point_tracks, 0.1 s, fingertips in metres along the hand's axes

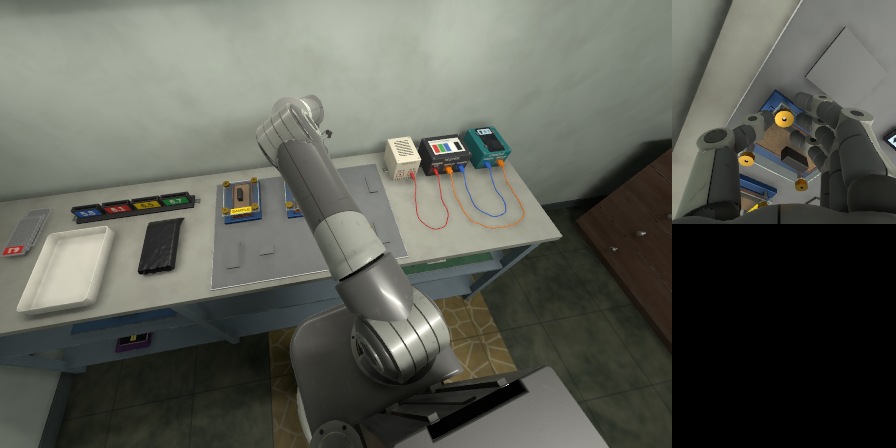R -88 -202 1108, 0 54 84, 70 60 -39, 30, tips 0 -26 176, 30 21 177, 0 27 179, -30 20 177. Camera 894, 0 -54 -84
0: (310.5, 149.0, 1.007)
1: (308.6, 168.8, 1.118)
2: (317.0, 175.5, 1.098)
3 thumb: (0.000, -0.026, 0.176)
4 index: (0.030, 0.021, 0.177)
5 middle: (0.000, 0.027, 0.179)
6 ring: (-0.030, 0.020, 0.177)

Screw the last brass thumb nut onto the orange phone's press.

0: (310.5, 149.0, 1.007)
1: (306.9, 170.5, 1.113)
2: (318.6, 173.7, 1.103)
3 thumb: (0.000, -0.028, 0.176)
4 index: (0.030, 0.024, 0.178)
5 middle: (0.000, 0.026, 0.178)
6 ring: (-0.030, 0.025, 0.178)
